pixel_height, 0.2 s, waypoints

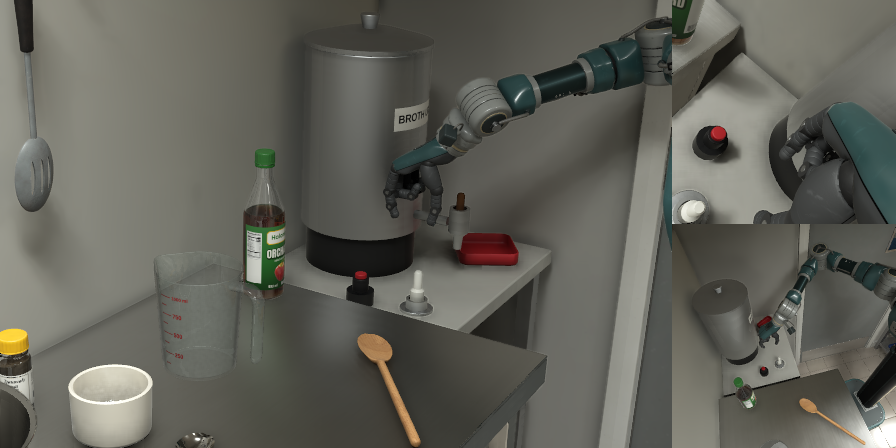R 147 623 1755, -1 100 0, -89 -1 45, 34, tips 15 10 125, 15 76 125, 6 43 75, -10 40 66, -21 40 59. Base. Camera 776, 1 35 94, 100 -3 0

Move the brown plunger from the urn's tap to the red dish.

R436193179500505500488t500510500i500495500m501500500r500500499l499500500 B500500500
